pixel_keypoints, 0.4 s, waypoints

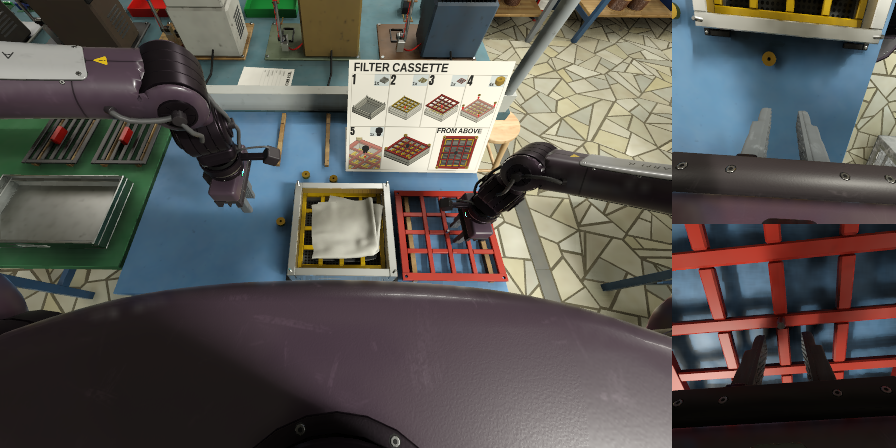R 337 23 703, 0 42 91, 1 -91 42, 36. L -196 -51 560, 0 42 91, -1 91 -42, 26. Base. Camera 668, 0 -42 -91

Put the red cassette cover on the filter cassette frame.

R641481499620516510618507488 L391414500 B500500500
